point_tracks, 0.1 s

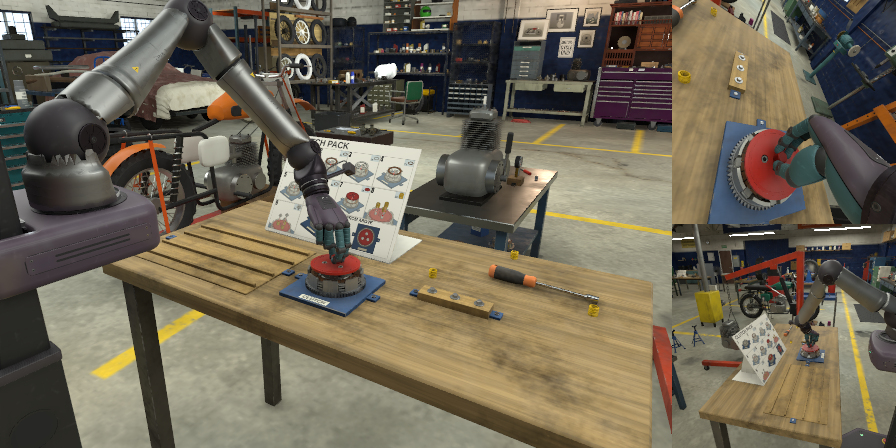R -1 69 1021, 1 95 31, 49 26 -83, 9, tips 15 35 124, 24 58 125, 5 59 124, -11 43 56, -22 42 50. Base. Camera 489, 0 -94 -34
0: (334.0, 201.5, 0.985)
1: (331.3, 252.4, 1.033)
2: (337.7, 256.6, 1.009)
3: (0.015, 0.035, 0.124)
4: (0.024, 0.058, 0.125)
5: (0.005, 0.059, 0.124)
6: (-0.011, 0.043, 0.056)
7: (-0.022, 0.042, 0.050)
base: (0.000, 0.000, 0.000)

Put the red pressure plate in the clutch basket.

0: (334.2, 204.2, 0.987)
1: (332.5, 255.4, 1.032)
2: (336.9, 258.4, 1.015)
3: (0.017, 0.056, 0.116)
4: (0.022, 0.048, 0.122)
5: (0.005, 0.049, 0.120)
6: (-0.010, 0.043, 0.056)
7: (-0.022, 0.041, 0.051)
